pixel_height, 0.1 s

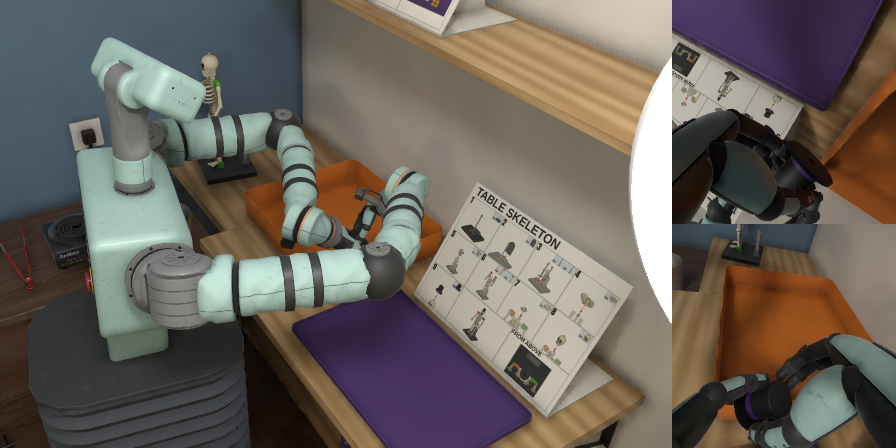R 62 874 1213, -45 88 -13, 3 16 99, 44, tips 13 11 105, 17 68 105, 4 68 106. L 57 882 1209, 26 33 91, -73 -55 41, 25, tips 13 -20 104, 18 -57 106, 4 -58 106. Base. Camera 1059, 1 57 82, 100 -2 0

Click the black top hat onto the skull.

R362227204501500500501t500500500i500501500m500500500 L355238179500500500485t501485496i499510497m500507498 B500500500
